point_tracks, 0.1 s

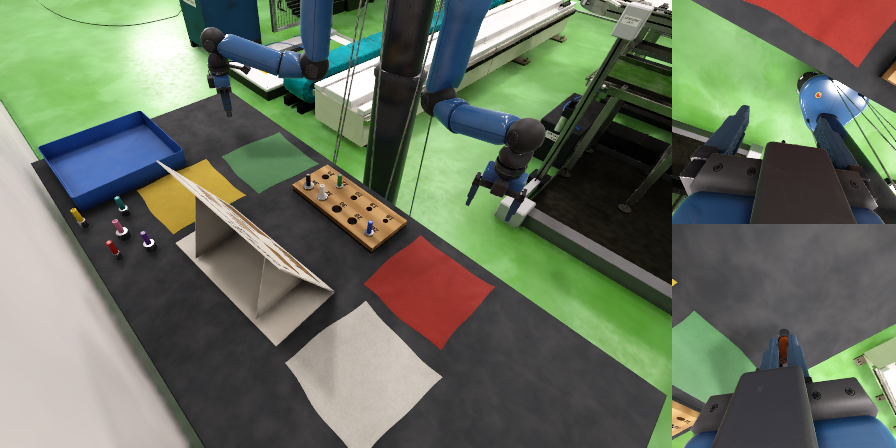R -390 -425 1281, -3 66 75, -29 -72 62, 13. L 406 -45 943, -3 66 75, -86 -40 32, 94. Base. Camera 786, 3 -66 -75
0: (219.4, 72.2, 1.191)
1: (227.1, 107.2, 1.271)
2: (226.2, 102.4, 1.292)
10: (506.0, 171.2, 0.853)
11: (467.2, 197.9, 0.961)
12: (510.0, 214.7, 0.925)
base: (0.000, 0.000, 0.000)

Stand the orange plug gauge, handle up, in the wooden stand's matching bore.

0: (214.7, 76.5, 1.155)
1: (222.9, 111.2, 1.239)
2: (222.1, 108.2, 1.251)
10: (506.0, 171.3, 0.853)
11: (467.2, 198.0, 0.961)
12: (510.0, 214.8, 0.925)
